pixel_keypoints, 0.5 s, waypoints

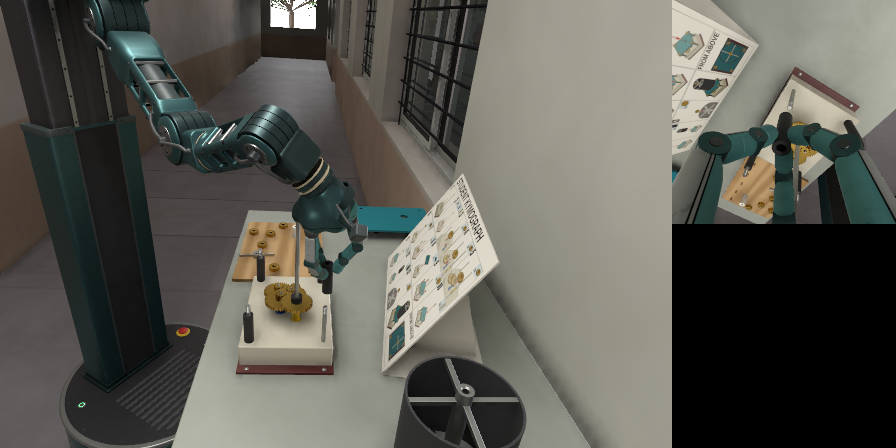R -15 70 704, 1 83 56, -100 4 -3, 12, tips 0 -16 152, 11 7 152, -13 7 152. Base. Camera 586, 6 -90 -44

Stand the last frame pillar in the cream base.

R486519540493604536482604536t500508496i492492494m508493495 B500500500
